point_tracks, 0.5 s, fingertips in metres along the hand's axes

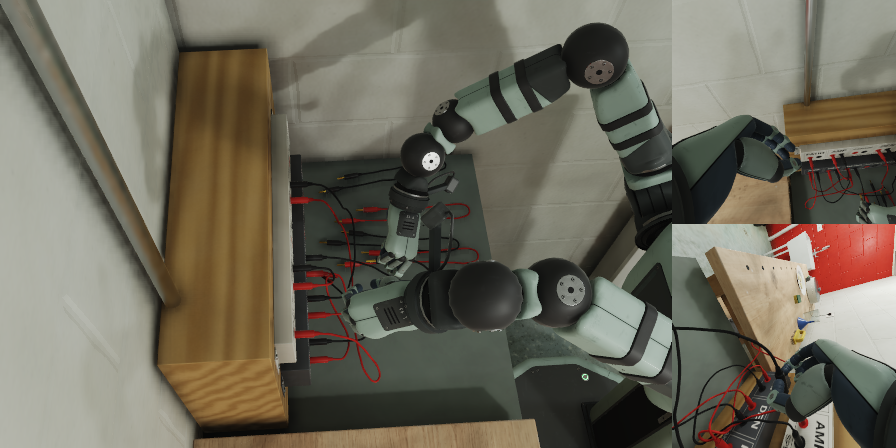R 87 65 1198, -38 51 77, 6 85 -53, 2, tips 14 28 90, 15 48 92, 6 38 53, -8 36 47. L 39 79 850, -8 -13 99, 90 -44 1, 9, tips 13 -29 105, 18 -50 105, 3 -50 105, -10 -51 102. Base. Camera 1363, -1 -50 -87
0: (419.5, 225.4, 1.106)
1: (385.5, 255.4, 1.204)
2: (386.8, 266.8, 1.192)
3 thumb: (0.014, 0.028, 0.090)
4 index: (0.015, 0.048, 0.092)
5 middle: (0.006, 0.038, 0.053)
6 ring: (-0.008, 0.036, 0.047)
10: (380.9, 313.5, 0.731)
11: (377.6, 283.0, 0.850)
12: (356.4, 293.4, 0.850)
13 thumb: (0.013, -0.029, 0.105)
14 index: (0.018, -0.050, 0.105)
15 middle: (0.003, -0.050, 0.105)
16 ring: (-0.010, -0.051, 0.102)
base: (0.000, 0.000, 0.000)

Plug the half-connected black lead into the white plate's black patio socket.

0: (381.7, 268.3, 1.087)
1: (339.6, 301.2, 1.169)
2: (340.4, 311.6, 1.156)
3 thumb: (0.016, 0.041, 0.083)
4 index: (0.018, 0.036, 0.084)
6 ring: (-0.008, 0.037, 0.047)
10: (380.5, 313.5, 0.731)
11: (377.4, 282.9, 0.850)
12: (356.0, 293.4, 0.850)
13 thumb: (0.013, -0.028, 0.105)
14 index: (0.018, -0.051, 0.106)
15 middle: (0.004, -0.050, 0.105)
